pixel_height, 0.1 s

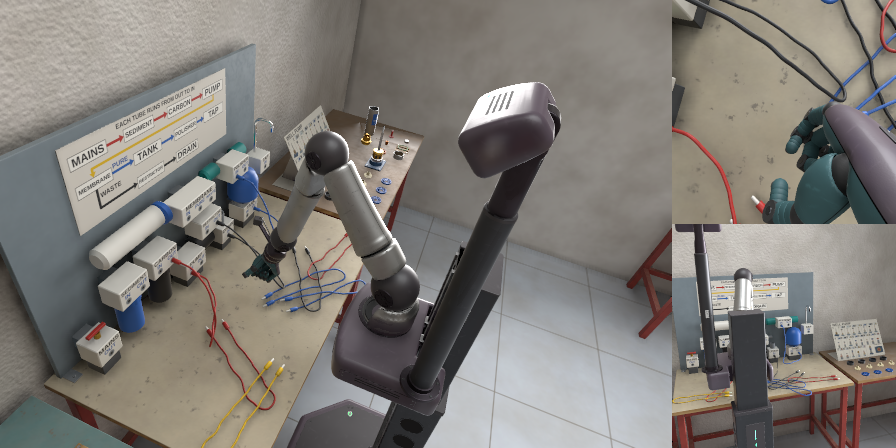R -136 1019 973, -64 72 -27, 36 60 72, 16, tips 17 25 106, 17 69 108, 6 44 74, -10 40 66, -21 39 59. Base. Camera 1161, 9 62 78, 99 -14 0

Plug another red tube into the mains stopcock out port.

R246288128511501496501t500499500i500500500m500500500r500500500l500500499 B500500500
